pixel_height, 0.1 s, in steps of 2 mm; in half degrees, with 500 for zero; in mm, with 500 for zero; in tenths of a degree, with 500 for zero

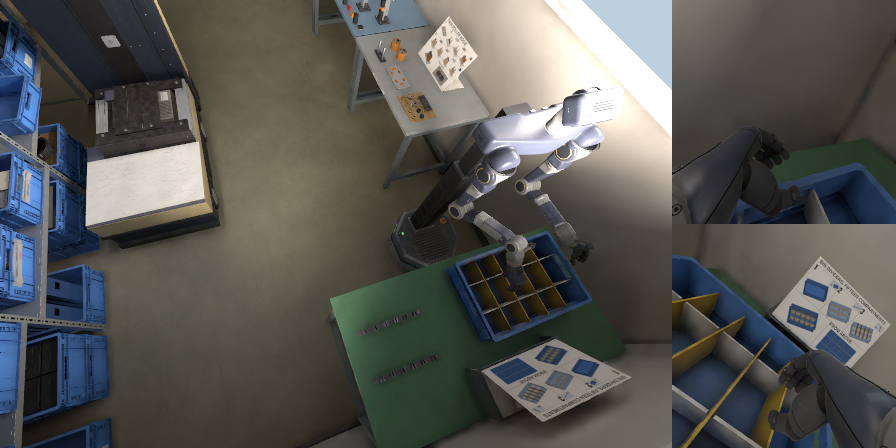R 946 1324 293, 4 100 -9, 39 -10 -92, 39, tips 15 20 124, 21 74 125, 4 74 125, -12 75 121, -28 76 109. L 1347 1331 398, 23 73 -64, -94 1 -33, 39, tips 15 -20 124, 21 -74 125, 4 -74 125, -12 -74 122, -28 -77 109. Base. Camera 2326, 7 92 39, 100 -8 0

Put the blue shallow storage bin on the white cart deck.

R503281501502525489499t500500500i500500500r500500500l500500500 L577261498500500500500t500501500l500500500 B500500500
